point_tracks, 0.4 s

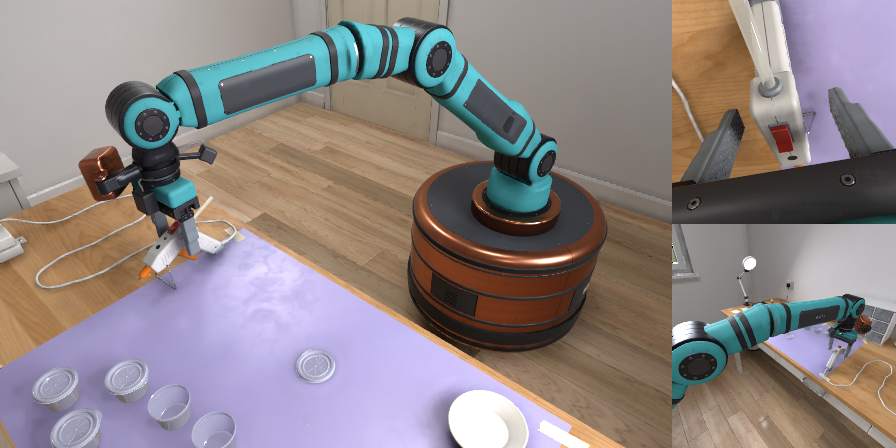R -270 25 833, 4 81 58, 78 34 -52, 72. Camera 567, -4 -81 -58
0: (159.3, 176.8, 0.764)
1: (160.8, 228.6, 0.857)
2: (193.7, 247.5, 0.809)

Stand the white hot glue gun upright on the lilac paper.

0: (159.0, 177.0, 0.763)
1: (167.6, 232.8, 0.846)
2: (185.7, 243.2, 0.820)
